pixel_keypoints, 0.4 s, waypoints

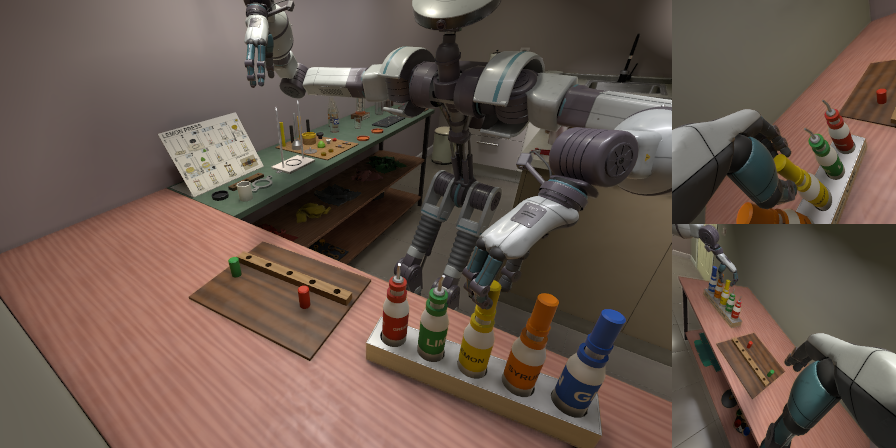R -222 -459 1080, 4 85 52, -11 52 -85, 119, tips 21 -14 152, 30 130 154, 6 130 155. L 270 110 594, -1 87 49, 86 -24 44, 40, tips 21 -28 153, 34 -88 155, 9 -89 155. Base. Camera 677, -4 -85 -52

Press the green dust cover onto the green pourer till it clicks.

R422213500434274500422285500t500500500i500500500 L677466459668556462646571465t500500499i500500500m500501500 B499500500
